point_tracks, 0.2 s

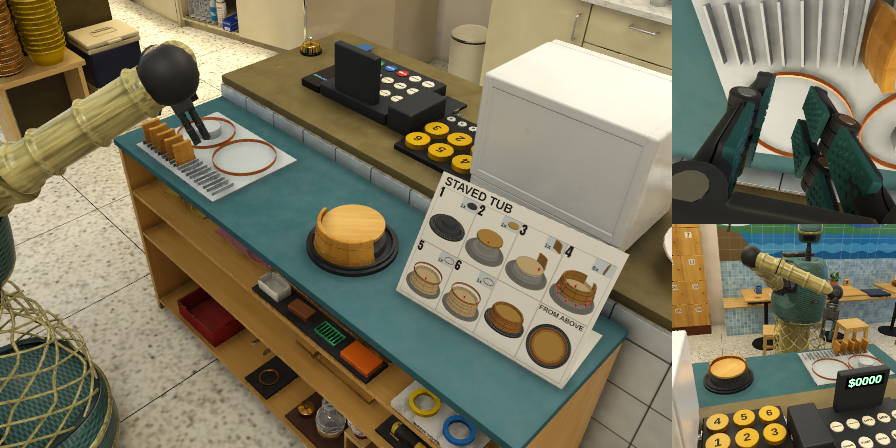R -390 -257 1788, 34 73 60, -38 -47 79, 27. Camera 1052, 0 -78 -62
0: (176.7, 96.5, 1.716)
1: (199.1, 135.4, 1.770)
2: (195.7, 129.4, 1.807)

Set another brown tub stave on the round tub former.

0: (163.7, 93.3, 1.741)
1: (188.5, 129.5, 1.803)
2: (181.0, 124.5, 1.838)
